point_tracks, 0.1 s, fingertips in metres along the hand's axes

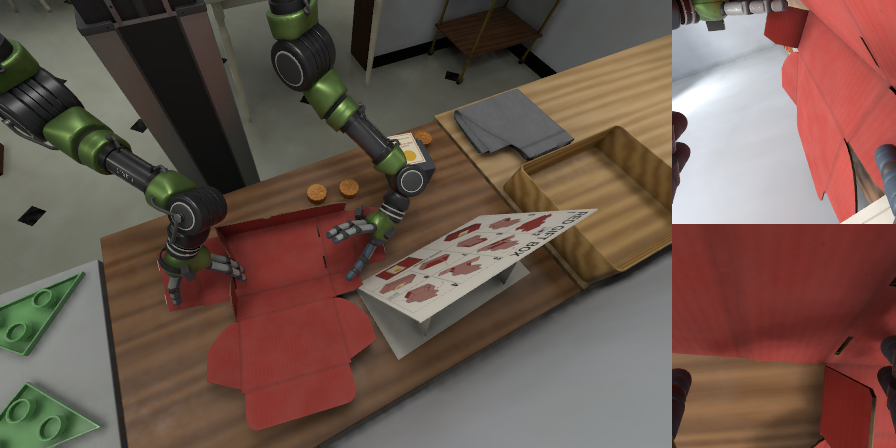R -290 143 688, 8 63 77, 90 -37 21, 126, tips 0 -75 145, 12 74 146, -12 74 147. L 18 75 686, -76 58 -30, 26 68 68, 126, tips 0 74 146, 12 -74 146, -12 -74 147. Base. Camera 736, 3 -47 -88
0: (184.1, 256.8, 0.595)
1: (176.0, 298.9, 0.672)
2: (239.5, 272.4, 0.704)
3 thumb: (0.000, -0.075, 0.145)
4 index: (0.012, 0.074, 0.146)
5 middle: (-0.012, 0.074, 0.147)
10: (380.2, 225.2, 0.721)
11: (350.0, 274.2, 0.735)
12: (334.5, 234.9, 0.636)
13 thumb: (0.000, 0.074, 0.146)
14 index: (0.012, -0.074, 0.146)
15 middle: (-0.012, -0.074, 0.147)
base: (0.000, 0.000, 0.000)

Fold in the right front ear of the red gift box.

0: (192.1, 263.4, 0.631)
1: (183.6, 302.7, 0.708)
2: (243.7, 277.2, 0.739)
5 middle: (-0.012, 0.073, 0.147)
10: (380.1, 225.2, 0.721)
11: (349.9, 274.2, 0.735)
12: (334.3, 234.9, 0.636)
13 thumb: (0.000, 0.076, 0.145)
14 index: (0.012, -0.074, 0.147)
